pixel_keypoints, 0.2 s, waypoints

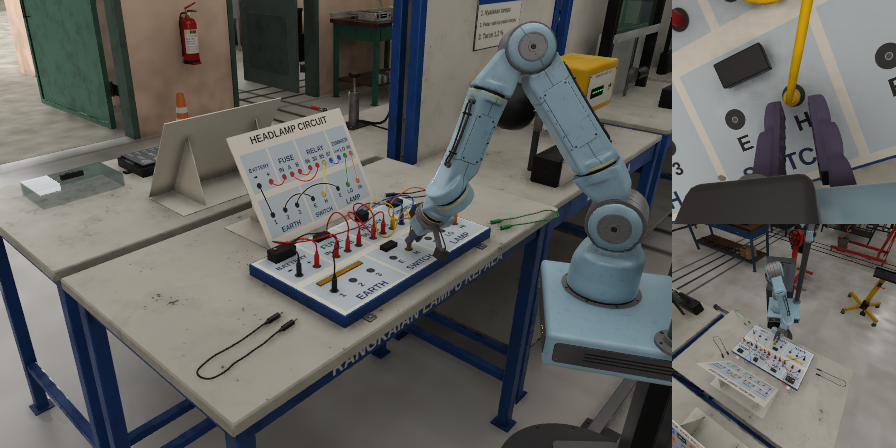R 181 36 1381, -33 54 77, 83 -22 51, 18. Base. Camera 666, 0 -90 -43

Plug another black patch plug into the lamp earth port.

R600457486572505487584500486 B500500500
